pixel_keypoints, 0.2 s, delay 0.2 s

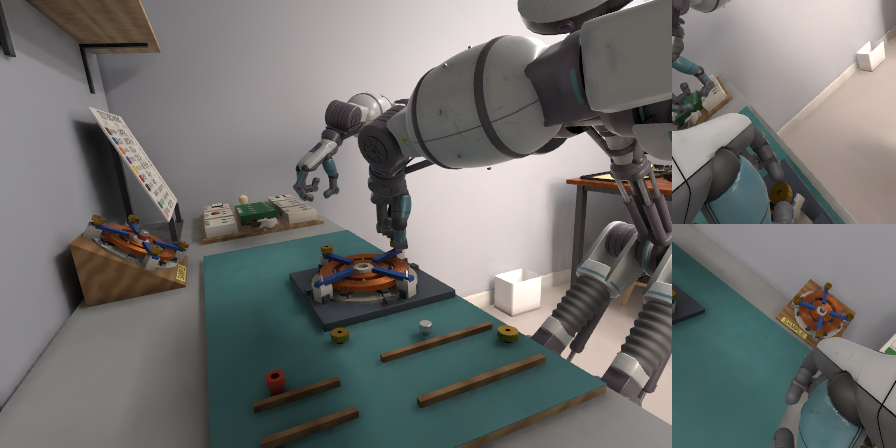R -49 -68 1064, 9 97 24, -88 19 -44, 17, tips 24 32 133, 26 85 135, 9 55 92. L 123 46 773, 10 97 23, 9 22 -97, 13, tips 24 -35 133, 26 -82 136, 9 -54 91. Base. Camera 313, -9 -97 -25

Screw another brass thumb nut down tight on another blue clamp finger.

R477399500489461502475464499t499500500i500500500m500500499 L555445497563533506554529493t500500500i500500500m500500501 B500500500
